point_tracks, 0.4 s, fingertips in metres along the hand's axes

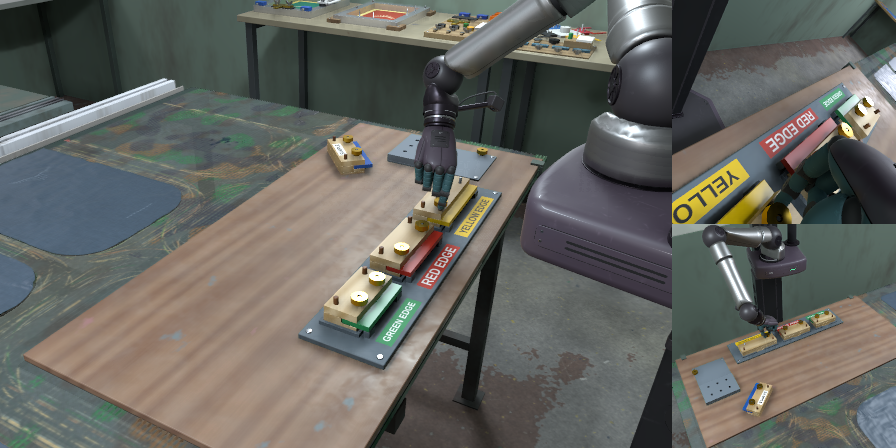R 201 -46 1178, -1 87 50, -14 49 -86, 9, tips 13 29 124, 16 62 125, 7 44 64, -10 41 57, -21 40 52. Base. Camera 602, 1 -87 -50
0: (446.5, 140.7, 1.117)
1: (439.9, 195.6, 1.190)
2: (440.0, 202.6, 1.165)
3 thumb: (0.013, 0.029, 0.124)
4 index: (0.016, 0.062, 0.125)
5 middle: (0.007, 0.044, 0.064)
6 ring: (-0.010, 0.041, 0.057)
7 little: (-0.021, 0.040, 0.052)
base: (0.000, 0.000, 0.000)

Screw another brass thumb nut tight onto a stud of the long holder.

0: (446.3, 141.1, 1.118)
1: (444.2, 198.6, 1.181)
2: (435.3, 200.4, 1.174)
3 thumb: (0.018, 0.047, 0.118)
4 index: (0.018, 0.046, 0.120)
5 middle: (0.007, 0.045, 0.063)
6 ring: (-0.010, 0.042, 0.056)
7 little: (-0.021, 0.042, 0.051)
